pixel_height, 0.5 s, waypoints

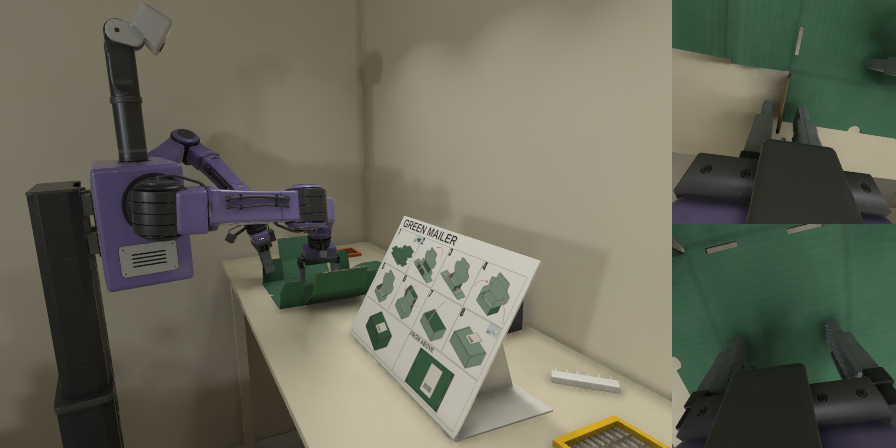R -72 458 1344, -7 98 20, 94 0 34, 94. L -229 425 1402, 20 98 7, 34 0 -94, 26. Base. Camera 476, -1 21 98, 100 4 0

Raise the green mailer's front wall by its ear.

R317283011500500500501 L268266051500500500487
